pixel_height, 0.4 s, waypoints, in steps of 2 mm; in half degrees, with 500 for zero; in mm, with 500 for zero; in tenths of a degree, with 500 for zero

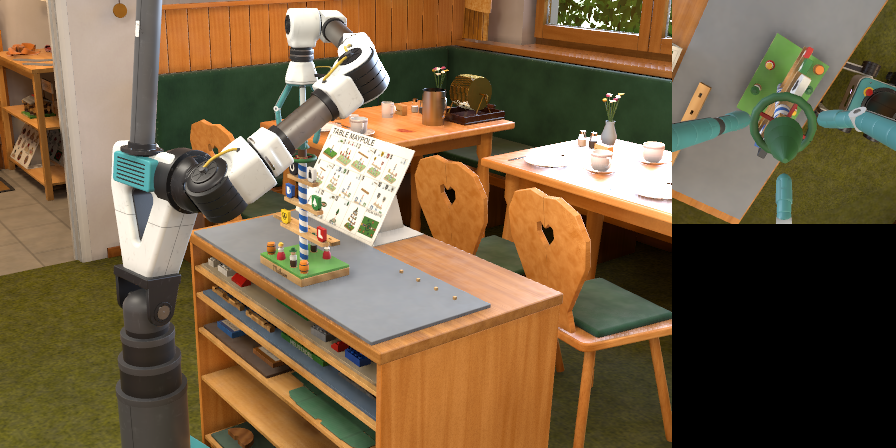R -89 509 2148, -2 100 -1, -82 -2 -58, 69, tips 0 -41 200, 36 20 199, -35 20 200. Base. Camera 1628, 0 32 95, 100 0 0

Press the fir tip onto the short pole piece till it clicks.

R309118589500500500501t500500500i499500500m500500500 B500500500
